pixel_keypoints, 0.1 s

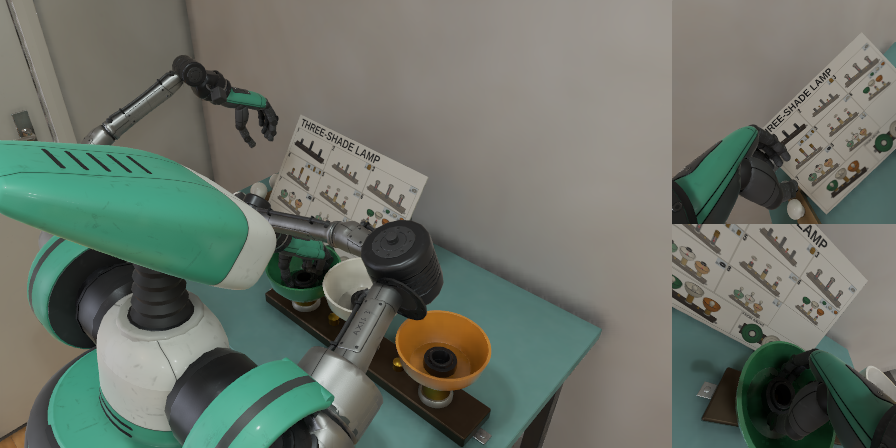R -65 108 1123, 1 82 57, 85 -30 42, 47, tips 15 15 124, 24 77 125, 6 78 125, -10 42 56, -22 42 51. L -171 -195 1251, 14 76 63, -85 41 -31, 27, tips 15 -25 125, 21 -68 125, 4 -67 125, -13 -68 122, -27 -71 109. Base. Camera 823, -1 -82 -57

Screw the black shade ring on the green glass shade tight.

R464506500454580510480576490t501520496i498488498m500490497r500499500l501499501 L412299500416376500432365499t500500500i500499500m500500500r500499500l500500500 B500500500
